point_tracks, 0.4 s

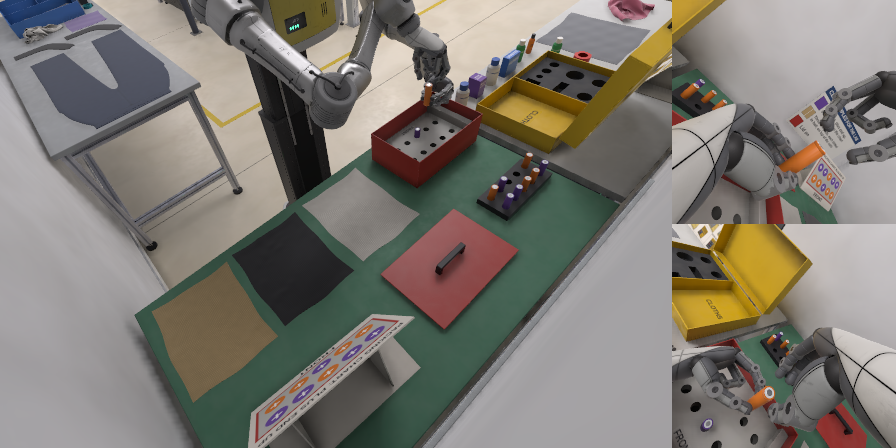R 279 -446 1051, 11 60 79, 91 26 -32, 34, tips 14 26 134, 26 75 136, 6 76 135, -10 43 72. L 299 -404 1124, -63 66 -41, -77 -45 45, 15, tips 16 -35 135, 26 -66 135, 7 -66 135, -11 -46 60. Base. Camera 1727, -11 -60 -79
0: (432.0, 33.8, 0.956)
1: (418.7, 73.8, 1.060)
2: (436.5, 76.0, 1.043)
3: (0.014, 0.026, 0.134)
4: (0.026, 0.075, 0.136)
5: (0.006, 0.076, 0.135)
6: (-0.010, 0.043, 0.072)
10: (446.3, 79.3, 1.174)
11: (423.0, 96.0, 1.132)
12: (432.8, 99.1, 1.116)
13: (0.016, -0.035, 0.135)
14: (0.026, -0.066, 0.135)
15: (0.007, -0.066, 0.135)
16: (-0.011, -0.046, 0.060)
base: (0.000, 0.000, 0.000)

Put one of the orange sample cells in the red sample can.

0: (432.5, 33.2, 0.959)
1: (419.2, 73.1, 1.063)
2: (437.1, 75.2, 1.046)
3: (0.015, 0.026, 0.134)
4: (0.026, 0.076, 0.135)
10: (446.3, 79.3, 1.173)
11: (425.0, 96.6, 1.128)
12: (430.7, 98.4, 1.119)
13: (0.016, -0.052, 0.129)
14: (0.025, -0.059, 0.133)
15: (0.006, -0.057, 0.132)
16: (-0.011, -0.045, 0.061)
